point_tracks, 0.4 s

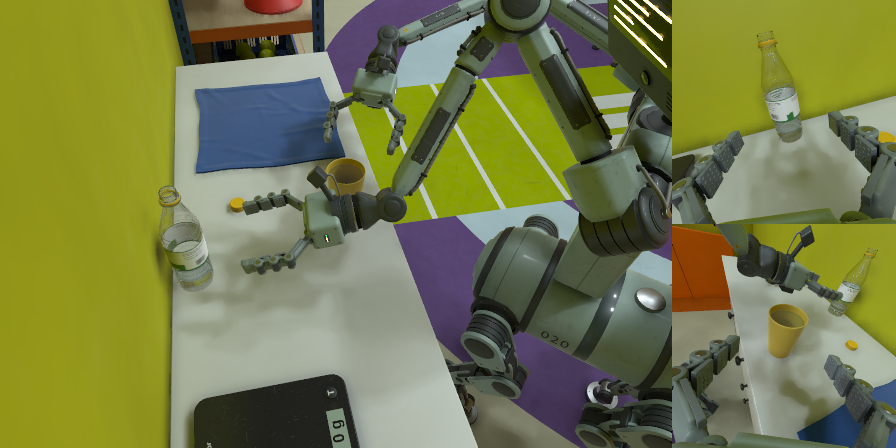R 43 -152 994, -27 92 -28, -96 -22 20, 116. L -151 21 828, -97 21 8, -11 -73 68, 116. Camera 725, 0 -67 -74
0: (372.0, 93.7, 1.027)
1: (390.6, 152.4, 0.981)
2: (324.0, 139.2, 1.007)
10: (313.8, 220.1, 0.819)
11: (243.4, 206.4, 0.874)
12: (241.9, 268.4, 0.782)

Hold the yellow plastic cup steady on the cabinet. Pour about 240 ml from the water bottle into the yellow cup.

done
